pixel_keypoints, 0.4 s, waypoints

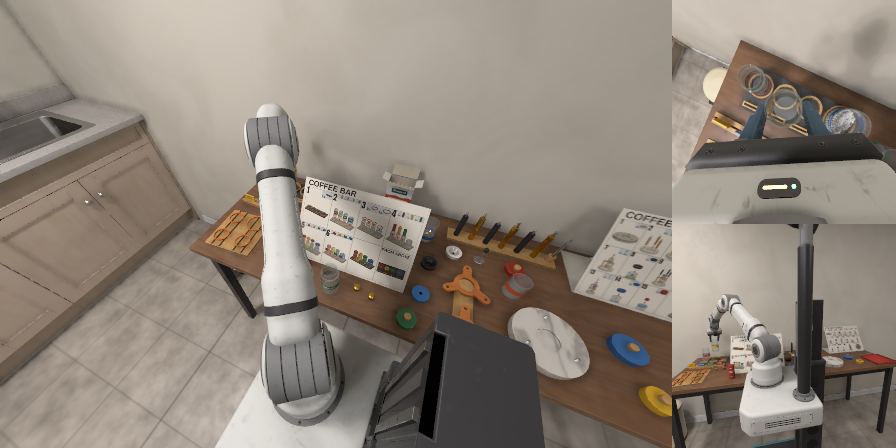R -204 -278 1012, -5 27 96, 99 -8 7, 51. Base. Head -66 47. Camera 757, 0 -68 -73

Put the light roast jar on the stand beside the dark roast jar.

R448390571446412564458411563 B500500500 E500500
